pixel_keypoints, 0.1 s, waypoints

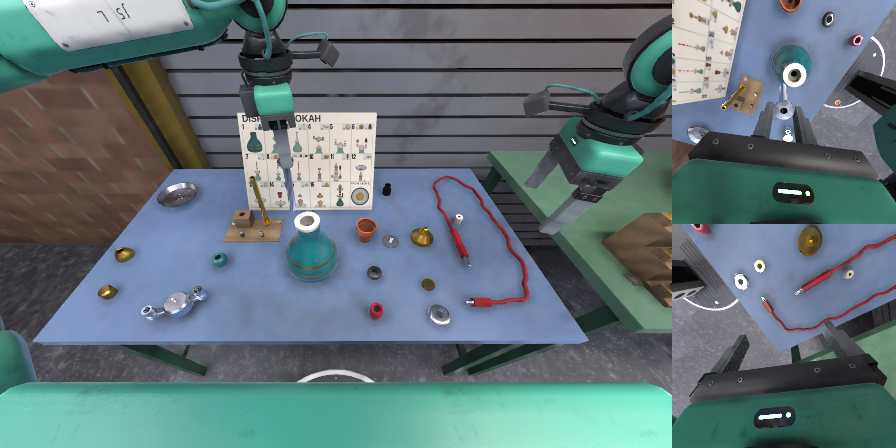R 355 -38 387, 0 67 75, 34 -70 63, 110. L -93 -124 407, 0 67 74, 25 72 -65, 29. Base. Head 0 48. Camera 544, 0 -67 -75

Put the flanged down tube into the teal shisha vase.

R766366500713505500695433500 L443298499458416507455399491 B500500500
